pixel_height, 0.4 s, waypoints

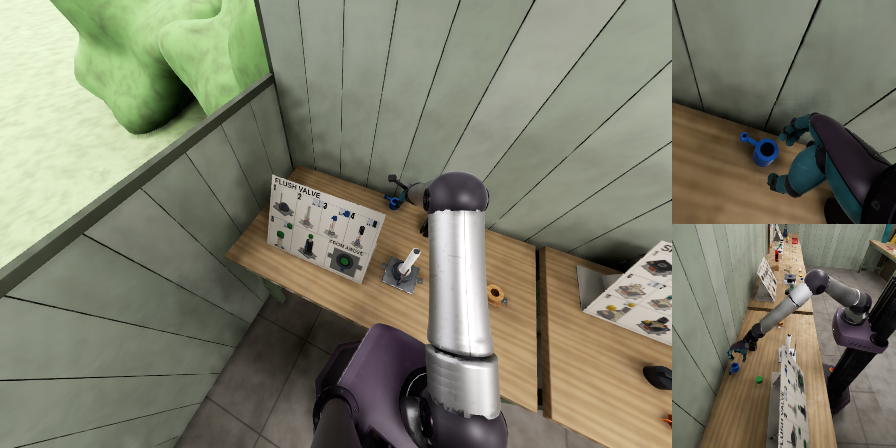R 281 761 615, -21 97 14, 57 1 82, 52, tips 15 14 124, 24 80 125, 6 80 125, -10 41 66, -22 39 60. Base. Camera 836, 0 84 55, 100 0 0

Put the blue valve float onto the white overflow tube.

R398196076522505529499t500500500i500500500m500500500l500500500 B500500500
